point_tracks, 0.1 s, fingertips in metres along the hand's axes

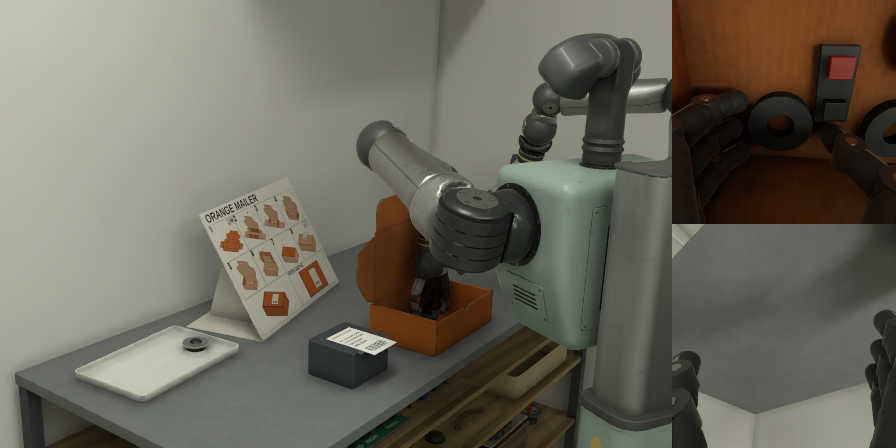R 425 -26 2004, -14 82 56, -93 9 -36, 126, tips 0 -76 145, 23 73 147, 0 74 147, -23 74 147. L 207 196 1914, -3 96 27, -59 20 -78, 59, tips 0 37 145, 23 -35 146, 0 -40 147, -23 -34 146. Base. Camera 721, 2 -96 -27
0: (525.0, 169.7, 1.937)
1: (537.2, 209.8, 2.030)
2: (485.3, 214.7, 1.978)
3 thumb: (0.000, -0.076, 0.145)
4 index: (0.023, 0.073, 0.147)
5 middle: (0.000, 0.074, 0.147)
6 ring: (-0.023, 0.074, 0.147)
10: (428.1, 258.7, 1.882)
11: (416.2, 313.2, 1.883)
12: (433.7, 303.6, 1.945)
13 thumb: (0.000, 0.037, 0.145)
14 index: (0.023, -0.035, 0.146)
15 middle: (0.000, -0.040, 0.147)
16 ring: (-0.023, -0.034, 0.146)
base: (0.000, 0.000, 0.000)

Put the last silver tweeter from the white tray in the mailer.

4 index: (0.023, 0.074, 0.147)
10: (428.6, 248.6, 1.875)
11: (416.9, 303.3, 1.877)
12: (434.1, 294.1, 1.937)
13 thumb: (0.000, 0.038, 0.145)
14 index: (0.023, -0.036, 0.146)
15 middle: (0.000, -0.037, 0.146)
16 ring: (-0.023, -0.035, 0.146)
